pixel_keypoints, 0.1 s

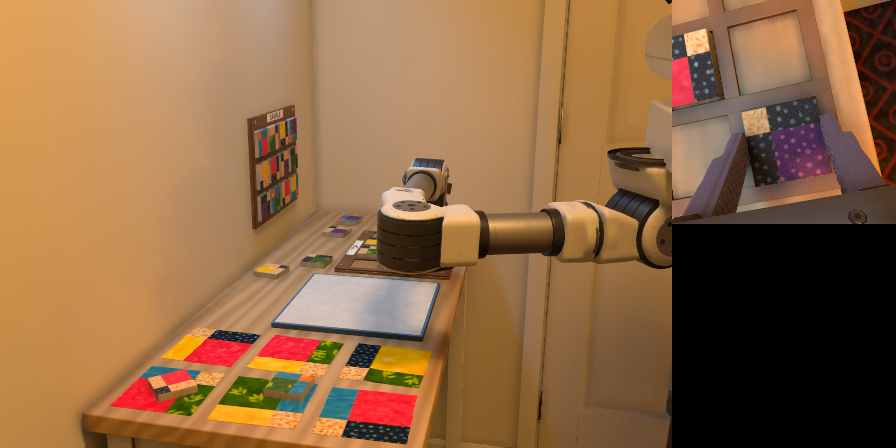R 200 77 1437, 12 74 66, 97 6 -24, 55. Base. Camera 1283, -1 -96 -26

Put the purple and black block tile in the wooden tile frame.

R592489500572551501616555499 B500500500
